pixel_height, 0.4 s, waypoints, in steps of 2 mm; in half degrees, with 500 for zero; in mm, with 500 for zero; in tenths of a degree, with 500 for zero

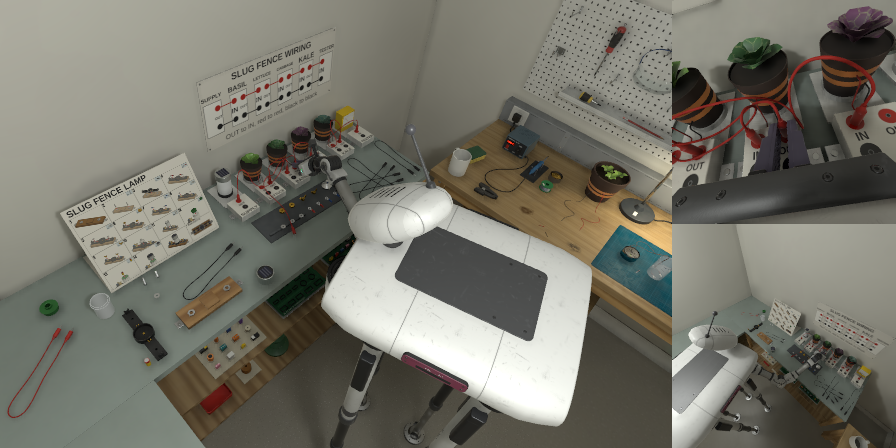R -52 1258 1391, -60 55 58, 70 0 72, 10. Base. Camera 2166, 7 76 65, 100 -9 0

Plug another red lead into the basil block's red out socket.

R295166446499500499490
